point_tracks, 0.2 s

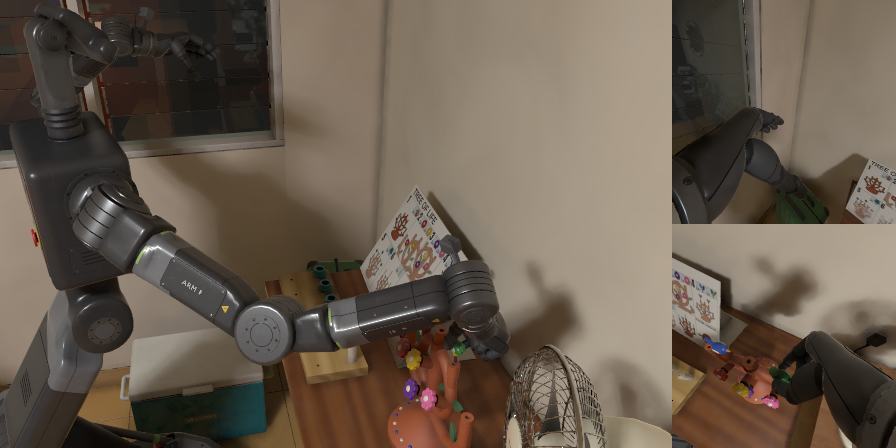R 212 207 1026, -35 60 72, 92 6 40, 8, tips 16 29 124, 16 59 126, 7 45 63, -10 43 56, -22 41 51. L -333 -411 1530, 75 58 32, -28 72 -64, 96, tips 15 12 123, 21 -106 124, 4 -106 125, -13 -107 122, -28 -104 102. Base. Camera 971, 1 -87 -49
0: (496.6, 308.4, 0.940)
1: (451.9, 343.5, 1.021)
2: (465.3, 343.2, 1.032)
3: (0.016, 0.029, 0.124)
4: (0.016, 0.059, 0.126)
5: (0.007, 0.045, 0.063)
6: (-0.010, 0.043, 0.056)
7: (-0.022, 0.041, 0.051)
10: (165.7, 30.6, 1.491)
11: (195.3, 75.3, 1.493)
12: (214.3, 50.6, 1.567)
13: (0.015, 0.012, 0.123)
14: (0.021, -0.106, 0.124)
15: (0.004, -0.106, 0.125)
16: (-0.013, -0.107, 0.122)
17: (-0.028, -0.104, 0.102)
base: (0.000, 0.000, 0.000)

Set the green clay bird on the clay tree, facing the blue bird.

0: (497.0, 312.0, 0.946)
1: (453.3, 346.6, 1.027)
2: (462.9, 346.5, 1.035)
3: (0.017, 0.039, 0.122)
4: (0.017, 0.049, 0.123)
5: (0.006, 0.045, 0.063)
6: (-0.010, 0.044, 0.055)
10: (166.1, 30.7, 1.492)
11: (195.7, 75.4, 1.493)
12: (214.6, 50.7, 1.567)
